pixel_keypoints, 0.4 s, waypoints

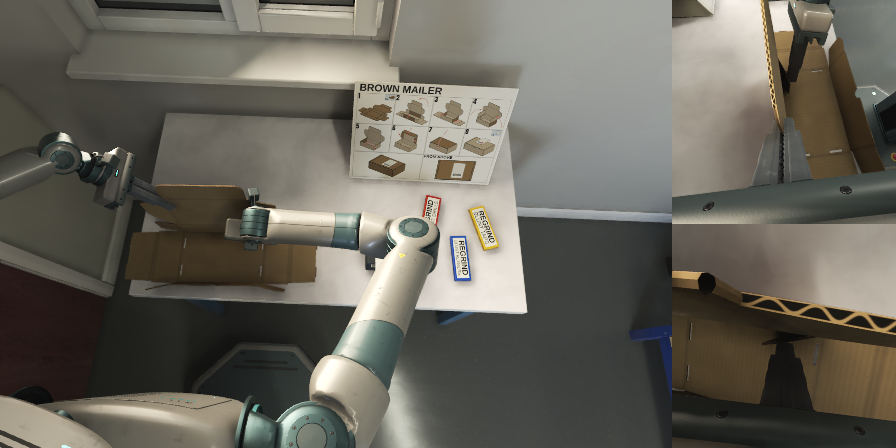R -246 42 1175, -29 15 95, 95 12 27, 0. L -413 -51 1053, 58 36 73, -2 90 -43, 2. Base. Camera 1969, 0 -33 -94

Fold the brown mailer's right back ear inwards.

R443533480436547483444547481 L291440507334475508336467505 B500500500
